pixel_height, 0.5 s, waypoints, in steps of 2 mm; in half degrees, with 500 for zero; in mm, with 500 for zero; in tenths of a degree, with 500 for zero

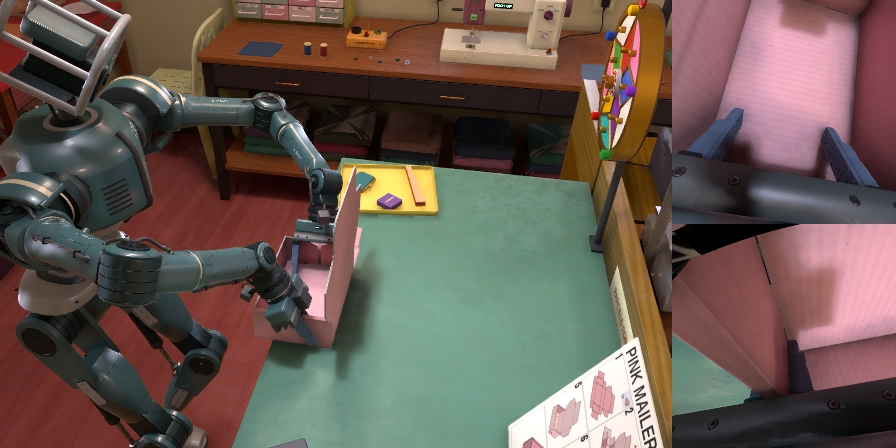R -53 963 908, 49 86 -11, 20 2 98, 10. L -51 970 1103, -11 81 -57, -98 1 21, 88. Base. Camera 1848, 0 60 80, 100 1 0

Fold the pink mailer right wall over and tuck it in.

R311347427491500501514 L314282426498500500500 B500500500
